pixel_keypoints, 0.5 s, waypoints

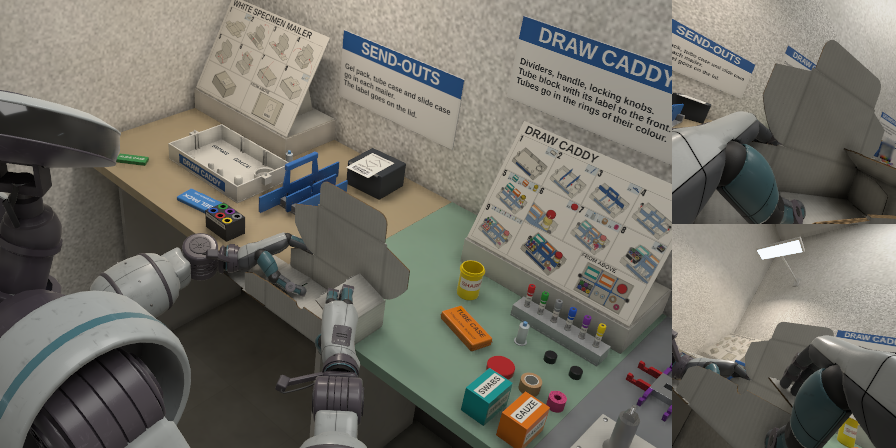R -11 192 1558, -9 3 100, 22 -97 5, 60, tips 22 16 154, 29 98 155, 6 96 155. L -60 119 1749, 78 61 -12, -61 72 -33, 57, tips 26 -20 154, 30 -98 155, 6 -98 155. Base. Camera 1963, 7 -83 -56

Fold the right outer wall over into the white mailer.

R499629513490668504493619513t500508499i500495500m500495499 L432534502461605502485560504t478516497i500501499m500500500 B500500500
